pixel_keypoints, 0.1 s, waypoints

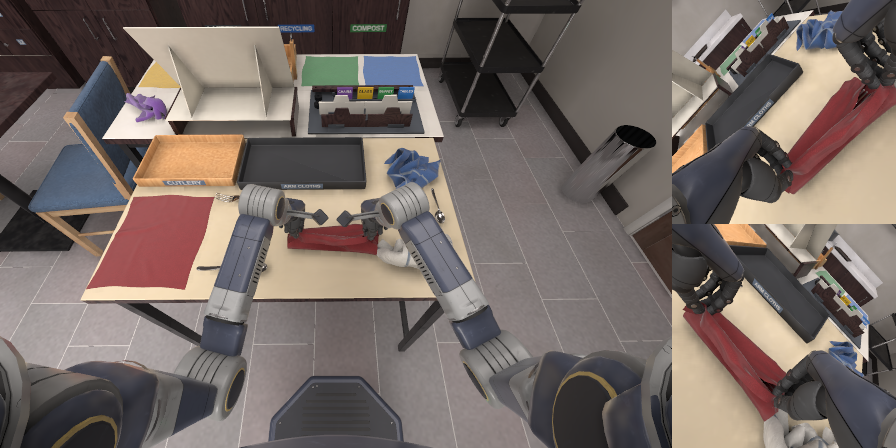R 87 25 742, 3 66 75, -21 -73 65, 0, tips 15 41 125, 23 51 126, 3 51 126, -13 47 122, -27 49 109. L -103 24 756, -3 67 74, -20 72 -66, 0, tips 15 -43 122, 21 -56 125, 4 -54 124, -13 -52 122, -27 -53 109. Base. Head 0 56. Camera 706, 0 -56 -83

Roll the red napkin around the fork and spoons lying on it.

R536451517535508509533500510t502518493i498490496m501494497r500500500l500500500 L458454518460512506462501514t501492497i500506498m500501500r500499500l500500500 B500500500 E497499
